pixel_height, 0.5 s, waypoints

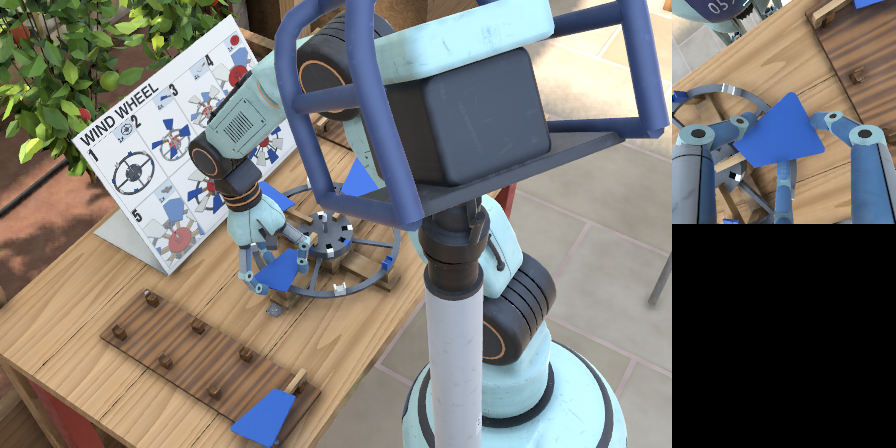R -121 1066 831, 28 94 -21, -96 29 2, 69, tips 0 -42 146, 36 21 146, -38 21 147. Base. Camera 1157, -2 75 66, 100 2 0

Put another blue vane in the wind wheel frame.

R277272083501499500486t500505499i495497499m505496499
